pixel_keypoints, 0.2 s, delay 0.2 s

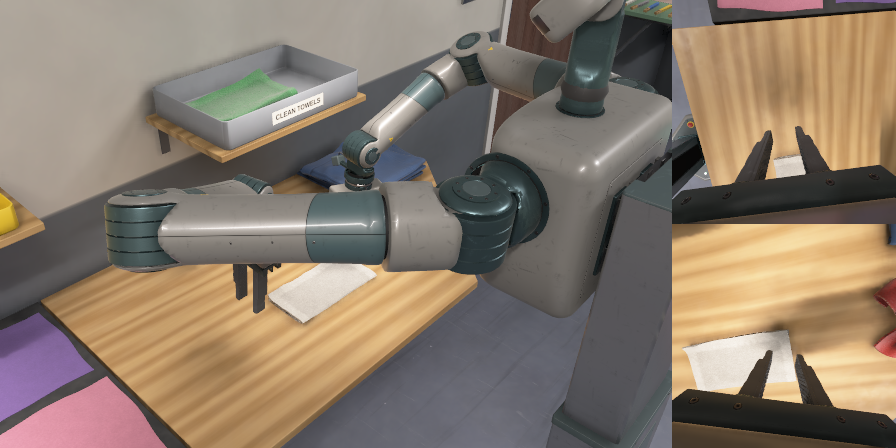R 38 52 1622, -8 85 53, 89 -18 42, 42. L -176 154 1356, -7 78 62, -73 -46 50, 42. Base. Camera 1015, 0 -83 -56

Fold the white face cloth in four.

R521476502508546498527532505 L409557468400613470421636468 B500500500
